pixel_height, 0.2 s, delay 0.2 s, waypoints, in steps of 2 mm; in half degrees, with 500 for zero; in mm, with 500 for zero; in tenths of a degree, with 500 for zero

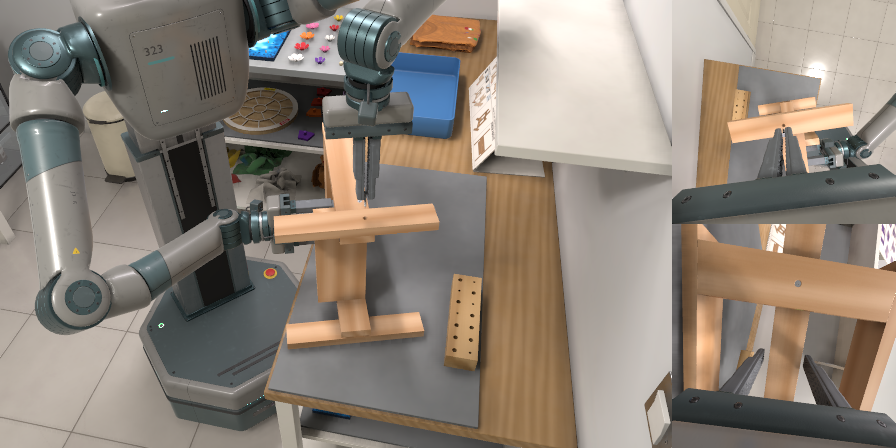R 16 860 873, 99 0 11, -1 -100 6, 72. L 42 631 710, 0 100 -6, -99 0 -10, 6. Base. Camera 1818, -1 71 71, 100 1 0

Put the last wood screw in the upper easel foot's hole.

R346218479500500500500 L364189594501501500494 B500500500
